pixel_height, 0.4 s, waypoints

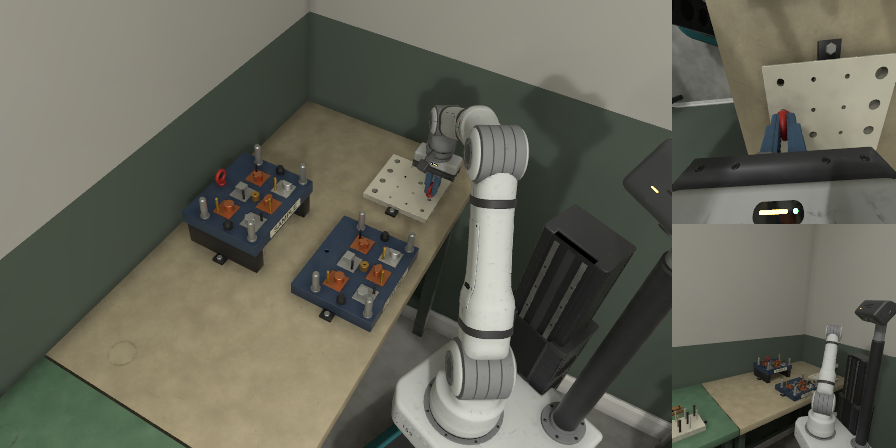R 289 1085 1115, 0 100 0, -87 -1 50, 8. Base. Camera 1142, 3 74 67, 100 -4 0

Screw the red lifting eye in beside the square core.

R391191126500500500492 B500500500
